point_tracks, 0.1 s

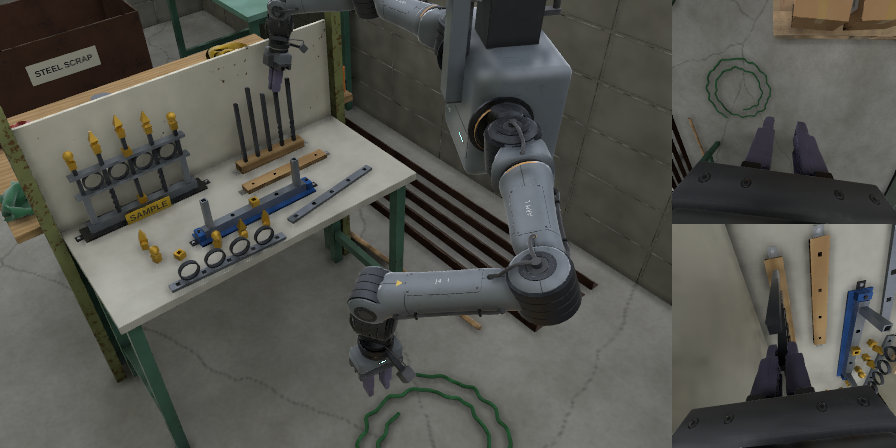R -203 -454 2041, -15 83 53, 60 51 -62, 12. L 83 328 1264, 5 75 66, -89 33 -30, 26. Base. Camera 1260, -5 -75 -66
0: (277.2, 50.3, 1.977)
1: (270.9, 84.1, 2.051)
2: (276.1, 87.6, 2.031)
10: (374.9, 347.3, 1.184)
11: (365.4, 387.9, 1.257)
12: (385.2, 378.6, 1.271)
base: (0.000, 0.000, 0.000)

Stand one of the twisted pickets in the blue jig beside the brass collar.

0: (277.1, 48.8, 1.974)
1: (271.7, 83.4, 2.044)
2: (274.9, 85.6, 2.032)
10: (374.8, 347.3, 1.184)
11: (365.3, 388.0, 1.257)
12: (385.1, 378.7, 1.271)
